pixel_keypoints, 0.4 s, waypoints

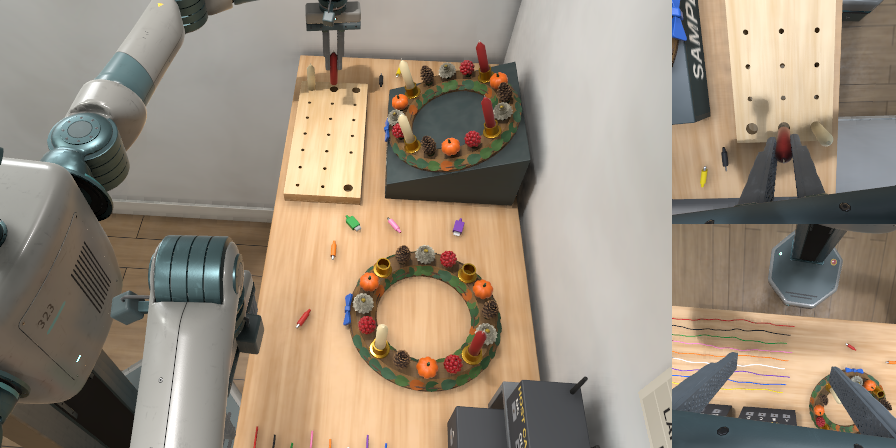R -125 194 735, 0 57 82, 14 -81 57, 128. L -6 -413 1482, 1 57 82, -100 4 -2, 19. Base. Camera 1091, -1 -57 -82

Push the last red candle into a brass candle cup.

R386667500387813500415647500 L500148421496213427504213426 B500500500
